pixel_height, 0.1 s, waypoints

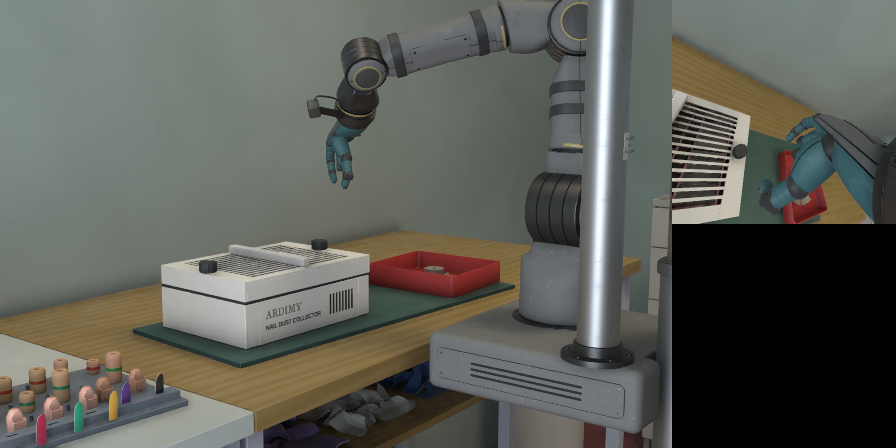R 4 166 1493, 0 100 0, -24 0 97, 41, tips 13 3 98, 13 76 98, 5 36 62. Base. Camera 385, 0 15 99, 100 1 0

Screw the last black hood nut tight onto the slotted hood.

done
